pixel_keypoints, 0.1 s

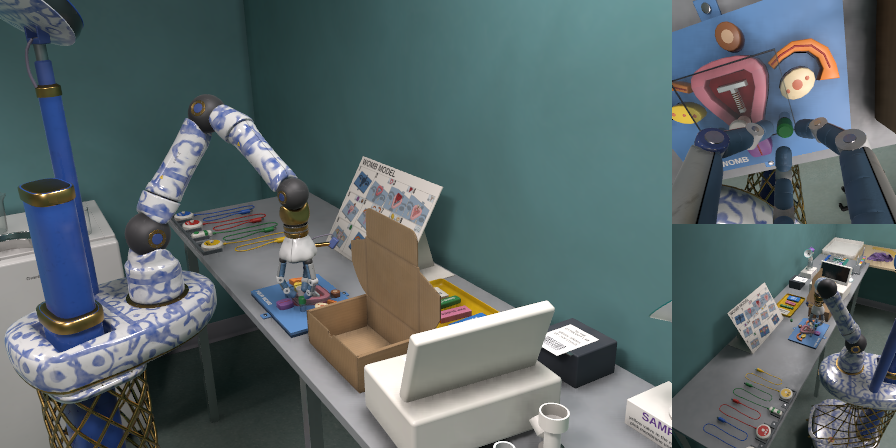R -85 165 1619, 6 94 34, -31 34 -89, 25, tips 0 -20 146, 18 11 147, -18 10 146. Base. Camera 1657, -5 -94 -34

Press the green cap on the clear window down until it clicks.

R461529499468589501461603497t500500500i500500500m500500500 B500500500
